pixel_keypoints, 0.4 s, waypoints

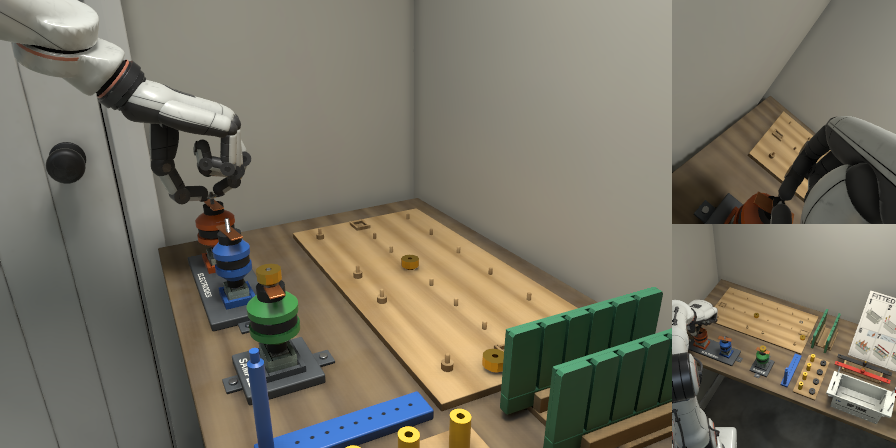R -178 -36 802, 15 90 42, 87 -31 37, 0, tips 25 50 155, 26 79 157, 9 64 91, -14 60 82, -31 59 74. Camera 1228, -5 -92 -38

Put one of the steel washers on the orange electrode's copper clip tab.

R359352504t501503499i500497498m500500500r500500500l501500500
